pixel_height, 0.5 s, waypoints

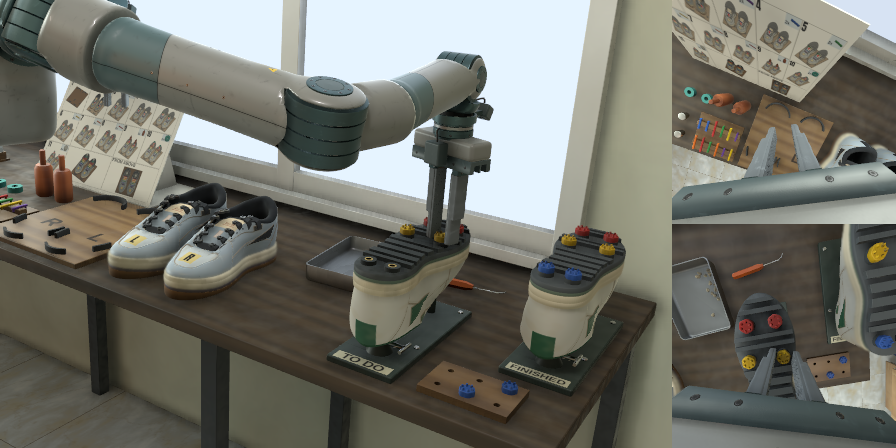R 201 450 1250, 0 100 -1, 62 -1 -78, 30. L -478 378 1819, 0 100 -1, 100 0 -4, 28. Base. Camera 637, 2 33 94, 100 -6 0

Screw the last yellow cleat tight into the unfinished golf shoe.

R442232187501604499470 L115100260 B500500500
